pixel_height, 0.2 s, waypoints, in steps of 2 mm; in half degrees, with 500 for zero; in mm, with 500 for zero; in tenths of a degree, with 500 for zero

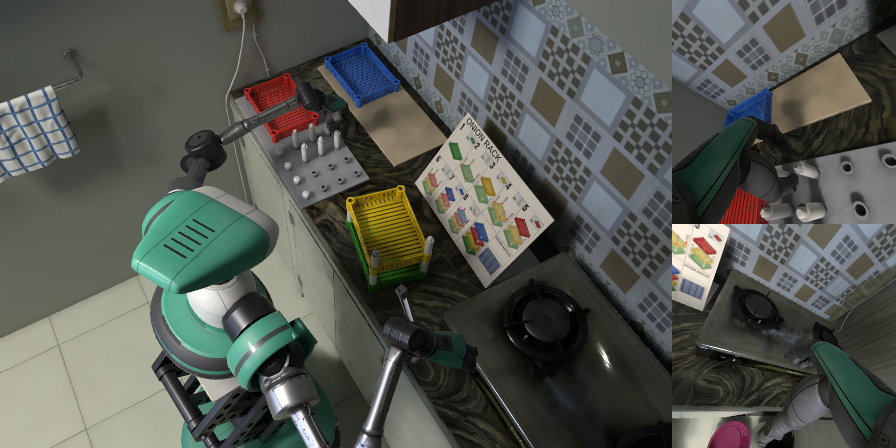R 218 1296 486, 0 100 1, 99 0 11, 96, tips 15 -12 123, 21 106 124, 4 106 125, -13 107 122, -28 104 102. L -17 1462 1325, 0 100 0, -68 0 -73, 32, tips 15 -24 124, 24 -70 125, 6 -71 125, -10 -40 66, -21 -39 60. Base. Camera 2438, -1 84 54, 100 1 0

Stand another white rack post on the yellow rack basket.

L336127481500500500498t500498500i500502500m500502500r500499499l500500499 B500500500
